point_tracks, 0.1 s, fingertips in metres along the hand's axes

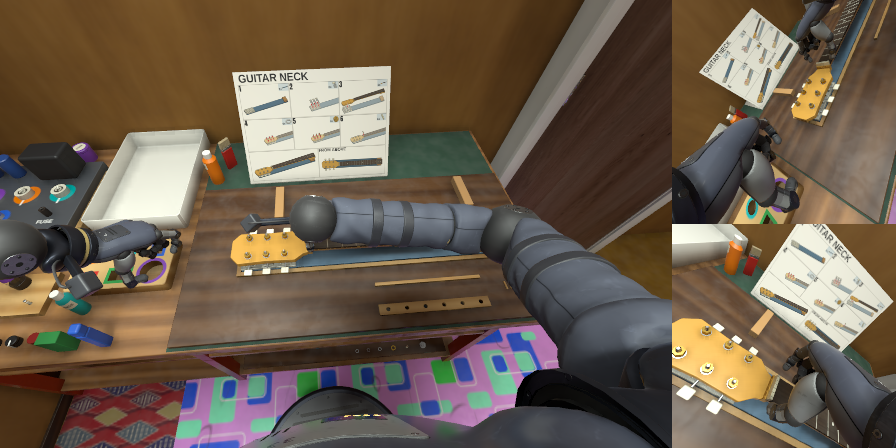R -59 23 656, -1 59 81, -8 -81 58, 36, tips 15 12 124, 15 82 125, 6 43 74, -10 41 65, -21 39 60. L -340 79 558, -1 59 81, -51 69 -51, 36, tips 15 -12 112, 15 -82 113, 6 -43 74, -10 -41 66, -21 -40 59. Base. Head -9 54. Camera 1492, 0 -59 -81
0: (304.9, 198.5, 0.559)
1: (309.4, 243.4, 0.640)
2: (308.7, 223.0, 0.673)
3 thumb: (0.015, 0.012, 0.124)
4 index: (0.015, 0.082, 0.125)
5 middle: (0.006, 0.043, 0.074)
6 ring: (-0.010, 0.041, 0.065)
7 little: (-0.021, 0.039, 0.060)
10: (123.4, 228.5, 0.461)
11: (147.5, 275.3, 0.544)
12: (171.1, 253.2, 0.572)
13 thumb: (0.015, -0.012, 0.112)
14 index: (0.015, -0.082, 0.113)
15 middle: (0.006, -0.043, 0.074)
16 ring: (-0.010, -0.041, 0.066)
17 little: (-0.021, -0.040, 0.059)
base: (0.000, 0.000, 0.000)
head: (-0.157, 0.943)

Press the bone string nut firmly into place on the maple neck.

0: (304.6, 196.9, 0.555)
1: (309.2, 242.3, 0.636)
2: (308.5, 222.0, 0.668)
3 thumb: (0.015, 0.011, 0.124)
5 middle: (0.006, 0.044, 0.074)
10: (123.4, 228.5, 0.461)
11: (147.4, 275.5, 0.544)
12: (171.2, 253.1, 0.573)
13 thumb: (0.016, -0.011, 0.112)
14 index: (0.015, -0.083, 0.113)
17 little: (-0.021, -0.040, 0.060)
